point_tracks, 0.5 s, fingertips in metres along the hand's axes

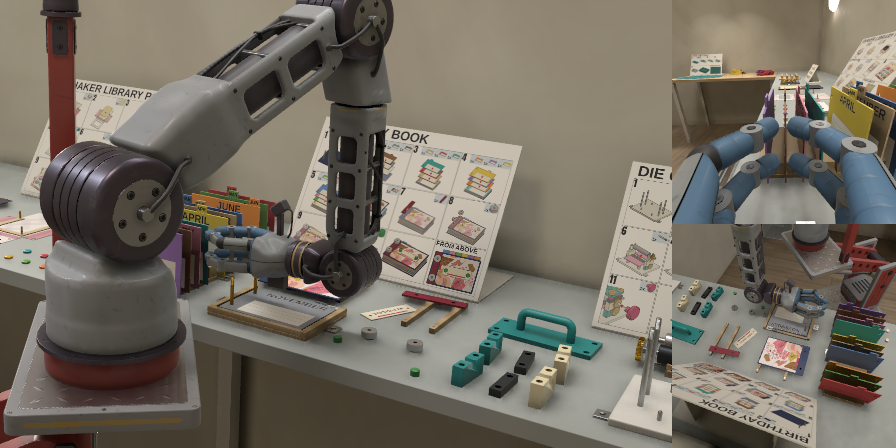R -197 34 1516, -87 -13 47, 48 -20 85, 7, tips 18 -12 146, 18 11 146, -18 11 146, -18 -12 146. Base. Camera 557, 6 -96 -27
0: (277.6, 254.5, 1.460)
1: (211.7, 245.4, 1.505)
2: (221.2, 241.9, 1.528)
3 thumb: (0.018, -0.012, 0.146)
4 index: (0.018, 0.011, 0.146)
5 middle: (-0.018, 0.011, 0.146)
6 ring: (-0.018, -0.012, 0.146)
base: (0.000, 0.000, 0.000)

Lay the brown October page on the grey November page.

0: (257.9, 253.4, 1.479)
1: (193.3, 244.5, 1.524)
2: (203.0, 241.1, 1.547)
6 ring: (-0.018, -0.011, 0.147)
